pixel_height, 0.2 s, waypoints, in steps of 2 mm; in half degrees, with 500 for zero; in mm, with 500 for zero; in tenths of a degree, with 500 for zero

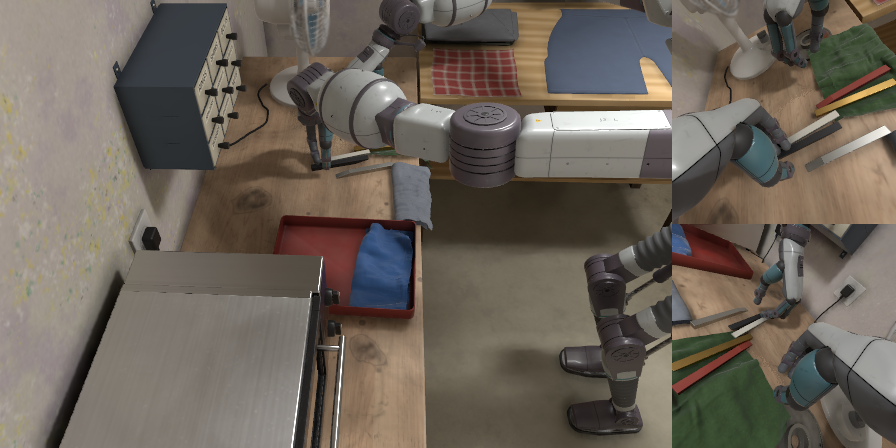R 31 981 1331, -2 100 -1, -88 -2 -48, 24, tips 21 36 153, 30 80 155, 6 80 155. L -72 998 1135, 9 95 -30, 24 -31 -92, 22, tips 21 -36 153, 30 -78 155, 6 -79 155. Base. Camera 1855, -3 74 67, 100 4 0

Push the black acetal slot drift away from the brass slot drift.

R362104437500500500499t500499501i500500500m500499500 L314160428500500501501t500500501i500498501m500500500 B500500500
